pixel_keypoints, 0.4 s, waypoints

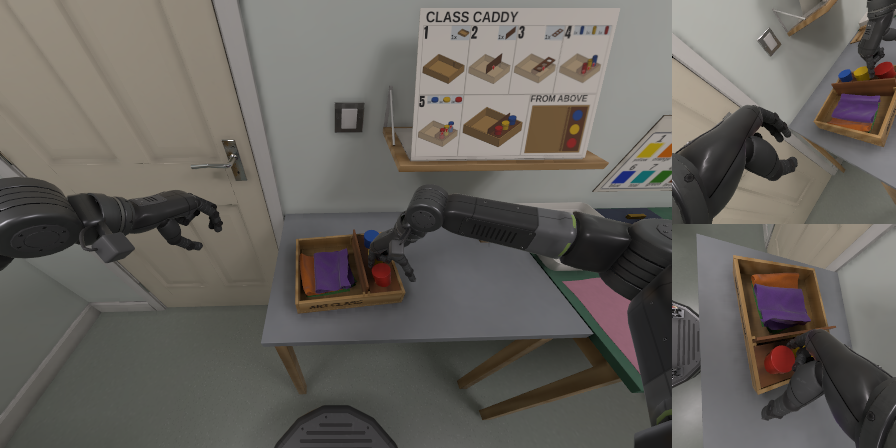R 139 121 602, 27 82 51, -75 -15 64, 72, tips 15 -12 123, 15 106 124, 6 44 75, -10 40 66, -21 39 59. L -263 22 468, 12 54 83, -47 77 -43, 32, tips 15 -23 125, 24 -70 125, 6 -71 125, -10 -40 66, -21 -40 59. Base. Head 0 42. Camera 614, 0 -72 -70

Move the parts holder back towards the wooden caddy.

R547513495570576498540562490t500500500i500500500m500500500r500500500l500500500 L324458500361528503377502497t500500500i500499500m500499501r500500500l500500499 B500500500 E504500
